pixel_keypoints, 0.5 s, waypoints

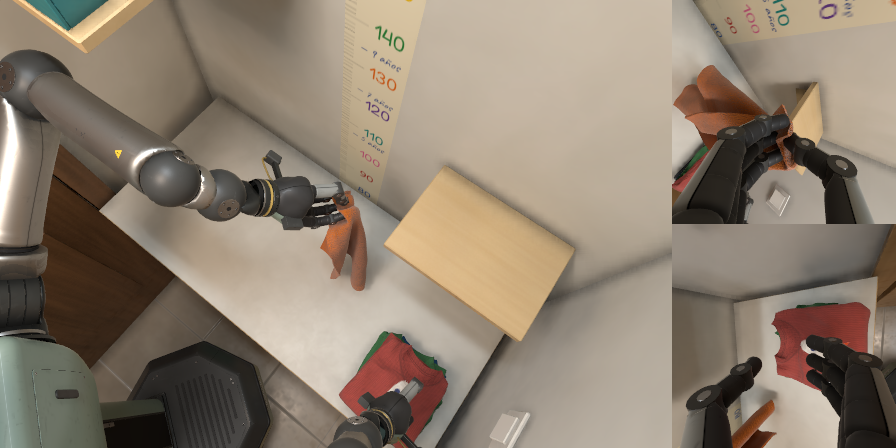R 147 358 873, 48 7 87, -49 84 21, 50, tips 0 -35 145, 23 33 147, 0 33 147, -23 33 147. L 5 -39 784, 75 1 66, 60 -43 -68, 4, tips 0 8 142, 23 -4 144, 0 -13 147, -23 -6 145. Base. Camera 1176, 1 -35 -94

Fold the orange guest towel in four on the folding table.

R548790500581739499561782501t500499500i500500500m500500500r500500500 L446452377511449390504457388t500491496i500501500m500511496r500503499 B500500500
